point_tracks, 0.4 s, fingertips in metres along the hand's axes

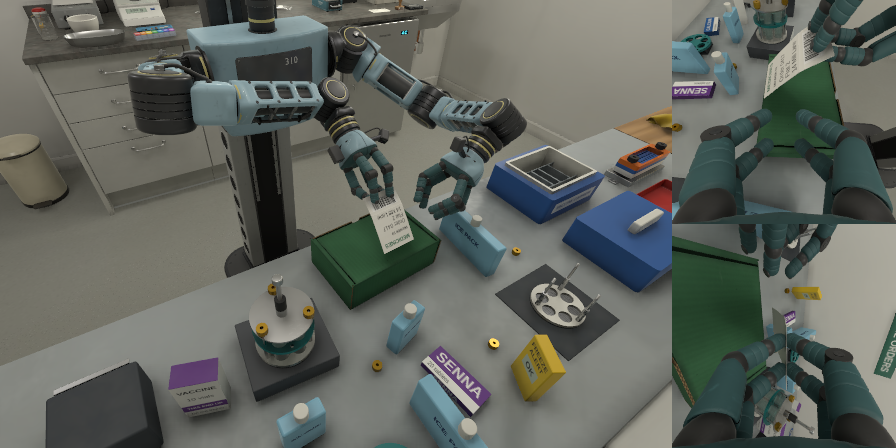R 84 -55 687, 45 88 -13, 33 -30 -90, 0, tips 19 -4 130, 19 8 131, -19 8 130, -19 -4 130. L 193 -39 734, -64 76 10, -58 -57 59, 24, tips 18 20 131, 19 -20 131, -19 -20 131, -19 20 131. Base. Camera 1430, 3 -73 -68
0: (350.0, 142.0, 0.703)
1: (376.0, 196.6, 0.696)
2: (380.5, 192.8, 0.679)
3 thumb: (0.019, -0.004, 0.130)
4 index: (0.019, 0.008, 0.131)
5 middle: (-0.019, 0.008, 0.130)
6 ring: (-0.019, -0.004, 0.130)
10: (467.9, 159.2, 0.722)
11: (420.7, 198.6, 0.747)
12: (436.4, 210.0, 0.721)
13 thumb: (0.018, 0.020, 0.131)
14 index: (0.019, -0.020, 0.131)
15 middle: (-0.019, -0.020, 0.131)
16 ring: (-0.019, 0.020, 0.131)
base: (0.000, 0.000, 0.000)

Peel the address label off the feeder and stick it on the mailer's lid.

0: (349.1, 145.5, 0.707)
1: (375.0, 199.8, 0.701)
2: (379.4, 196.1, 0.683)
3 thumb: (0.019, 0.001, 0.128)
4 index: (0.019, -0.003, 0.126)
5 middle: (-0.019, -0.004, 0.125)
6 ring: (-0.019, 0.004, 0.126)
10: (468.0, 159.2, 0.722)
11: (420.8, 198.6, 0.747)
12: (436.4, 210.1, 0.721)
13 thumb: (0.018, 0.021, 0.131)
14 index: (0.019, -0.021, 0.131)
